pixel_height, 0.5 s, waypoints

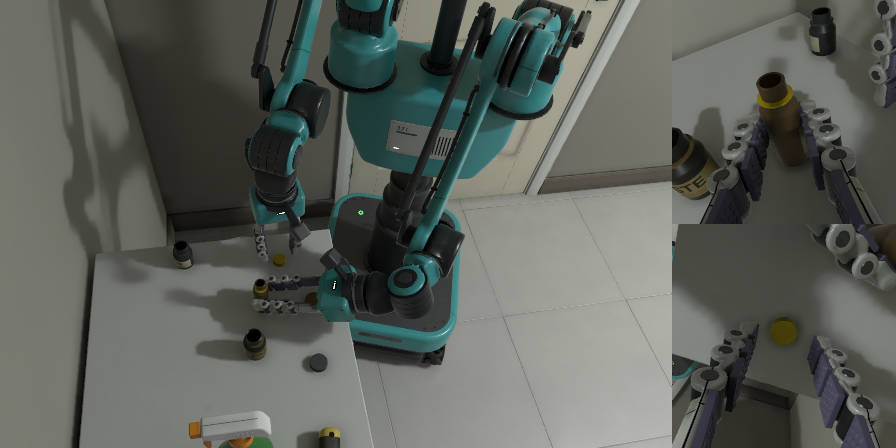R -53 885 597, 0 100 0, -95 0 -32, 43. L -70 887 498, -92 37 16, 17 0 99, 26. Camera 934, 5 80 59, 100 -6 0

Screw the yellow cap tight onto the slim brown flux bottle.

R278255021500500500495 L265294046500500499474
